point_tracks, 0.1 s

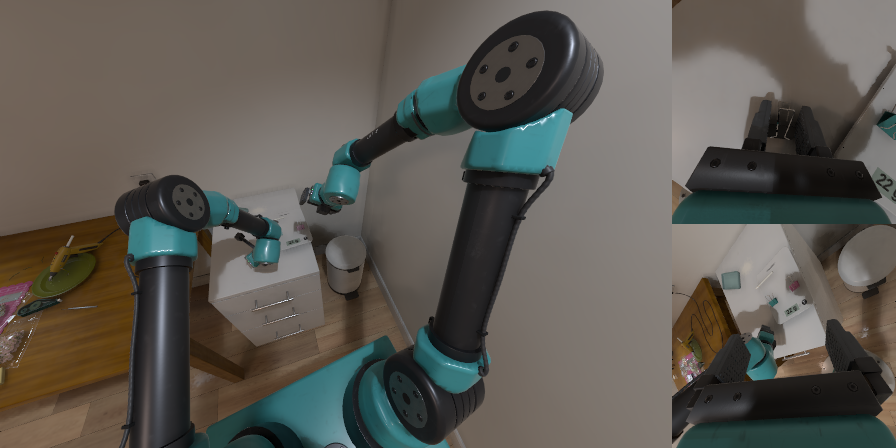R -59 -66 737, -40 15 91, 90 27 35, 94. L -329 129 920, -51 18 84, 63 -59 51, 32. Camera 1499, 0 -66 -75
0: (330.8, 193.0, 0.628)
1: (300.5, 197.4, 0.717)
2: (332.6, 207.9, 0.757)
10: (261.6, 252.6, 0.819)
11: (259.9, 250.4, 0.933)
12: (249.6, 258.7, 0.907)

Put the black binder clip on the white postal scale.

10: (260.8, 250.2, 0.808)
11: (258.6, 248.8, 0.921)
12: (249.4, 256.1, 0.898)
